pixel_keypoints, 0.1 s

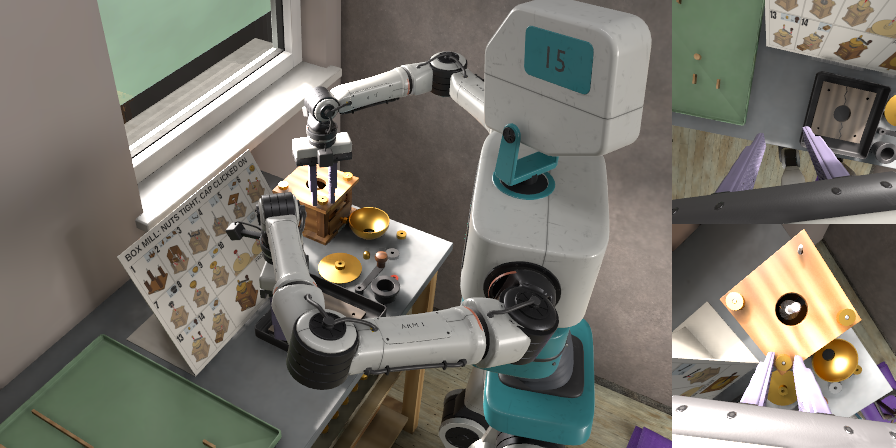R -31 -62 1743, 0 76 65, 98 -14 17, 31. L -93 177 1359, 0 76 65, 19 -64 75, 61. Base. Camera 1215, 0 -76 -65

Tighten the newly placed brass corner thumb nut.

R485399500478466495494453505 L446571500 B500500500
